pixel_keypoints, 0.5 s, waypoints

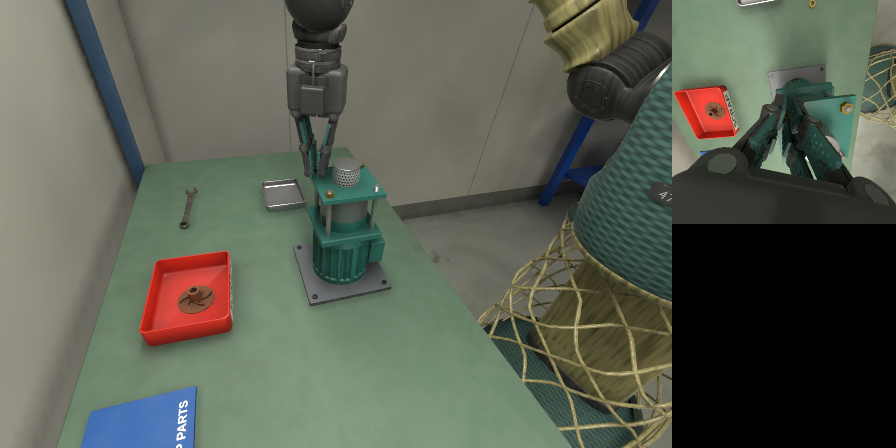R -32 -104 542, -4 79 61, 99 11 -8, 8. Camera 1234, 5 -79 -61

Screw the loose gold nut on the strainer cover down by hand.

R481294497479402511482411488
